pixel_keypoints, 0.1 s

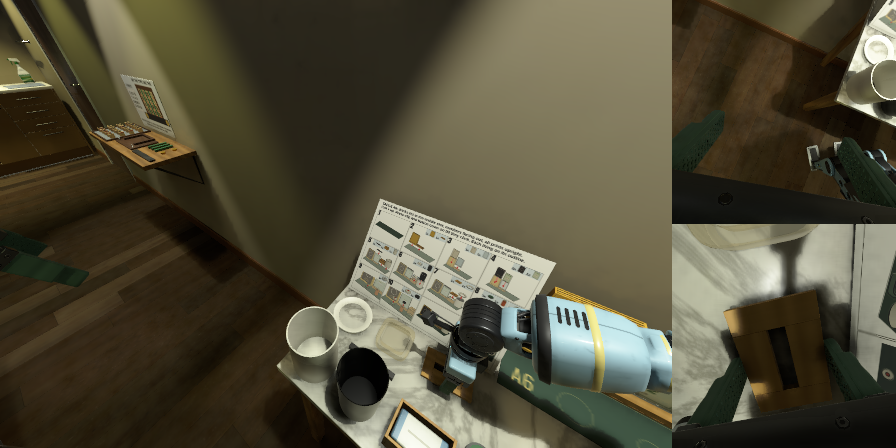R 266 347 564, 0 79 62, 50 -53 68, 74. L -388 50 324, 19 48 85, 89 27 -36, 110. Base. Camera 633, 0 -79 -62

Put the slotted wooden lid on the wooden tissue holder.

R630677472609741481616690471 B500500500
